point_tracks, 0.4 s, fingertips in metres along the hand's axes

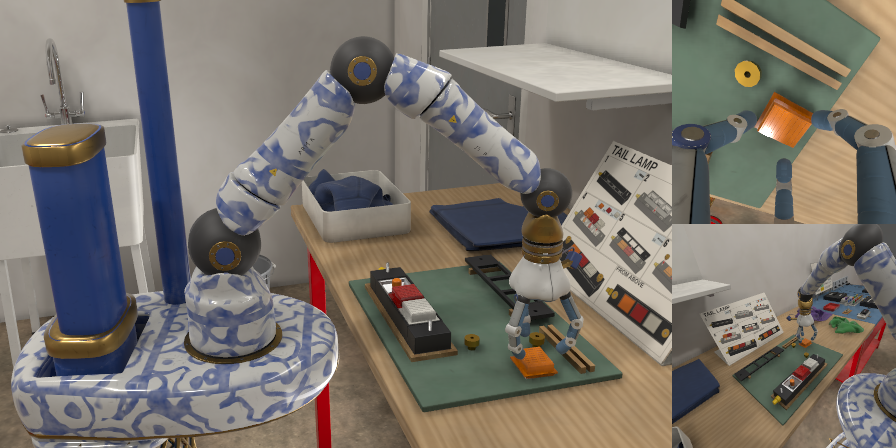R 321 188 1183, 4 93 36, 17 35 -92, 63, tips 0 -40 147, 35 20 147, -34 20 147. Base. Camera 676, -3 -93 -36
0: (539.3, 272.3, 1.140)
1: (523.8, 327.6, 1.221)
2: (545.8, 353.4, 1.145)
3 thumb: (0.000, -0.040, 0.147)
4 index: (0.035, 0.020, 0.147)
5 middle: (-0.034, 0.020, 0.147)
base: (0.000, 0.000, 0.000)

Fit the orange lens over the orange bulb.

0: (538.1, 287.0, 1.146)
1: (522.6, 340.8, 1.229)
2: (544.7, 367.7, 1.151)
3 thumb: (0.000, -0.039, 0.147)
5 middle: (-0.035, 0.020, 0.147)
